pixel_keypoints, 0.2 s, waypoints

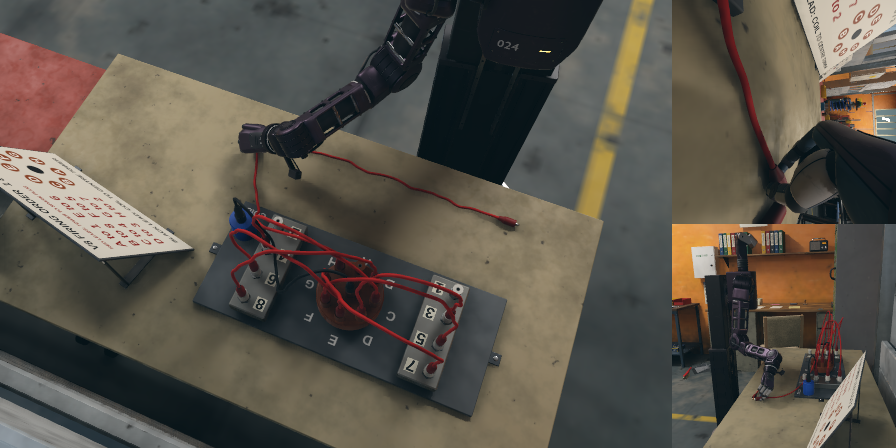R -185 -188 1368, -3 -20 98, -100 7 -2, 4, tips 13 27 104, 13 50 105, 6 36 59, -8 34 53, -17 33 48. Base. Camera 1178, -1 -41 -91

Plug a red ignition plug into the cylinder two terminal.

R415383500424377500417378500t503525489i505476488m500500498r500500498l500500498 B500500500
